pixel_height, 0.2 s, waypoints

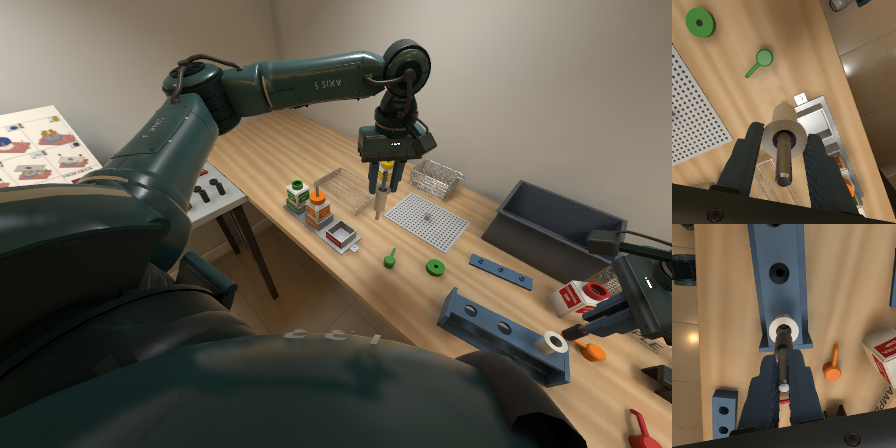R 398 351 124, 0 100 1, 42 -1 91, 9. L 99 289 382, 1 100 0, -99 1 -12, 35. Base. Camera 539, 0 73 69, 100 0 0

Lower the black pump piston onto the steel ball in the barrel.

R597322188500500500499 L360172256500500500497 B500500500
